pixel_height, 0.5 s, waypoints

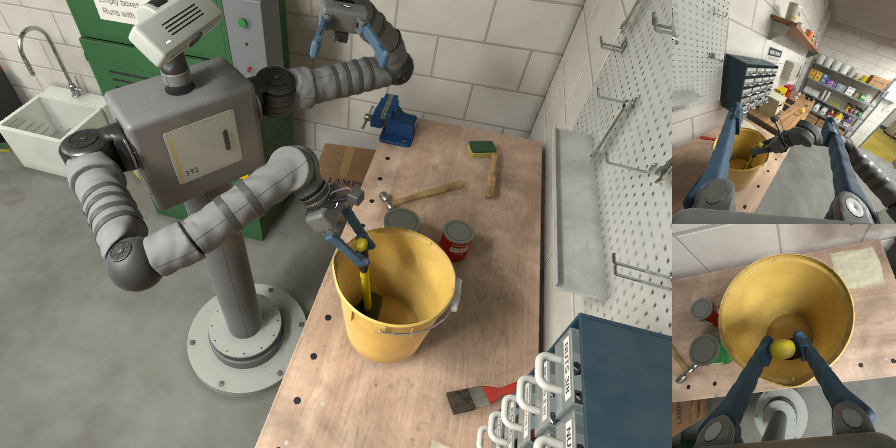R 69 758 589, 57 80 -18, -30 0 -95, 30. L 33 427 822, 9 7 -99, -98 -18 -10, 124. Camera 1045, 1 75 66, 100 -1 0

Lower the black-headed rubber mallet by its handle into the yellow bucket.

R362254279500500500491 L349053619
